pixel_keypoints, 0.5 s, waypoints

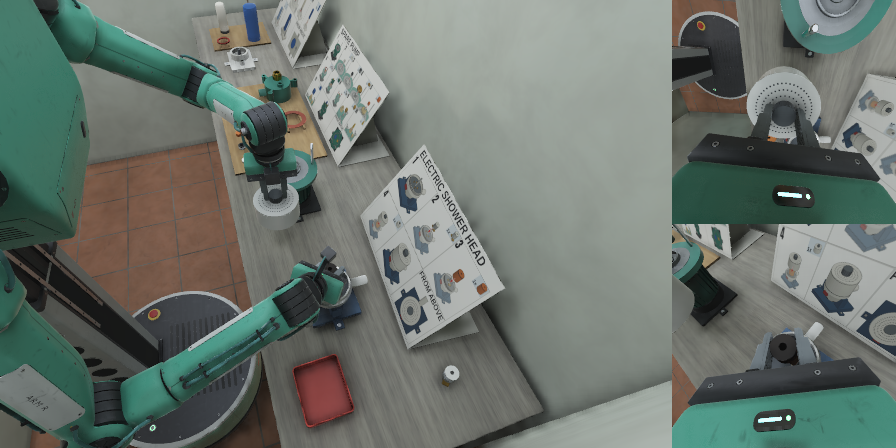R -8 105 893, 32 -20 92, 90 36 -24, 31. L -148 -74 909, -3 60 80, 98 -14 13, 33. Base. Camera 915, 3 -59 -81

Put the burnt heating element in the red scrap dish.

R460631420485598422493605427 L433399499442452497435454502 B500500500
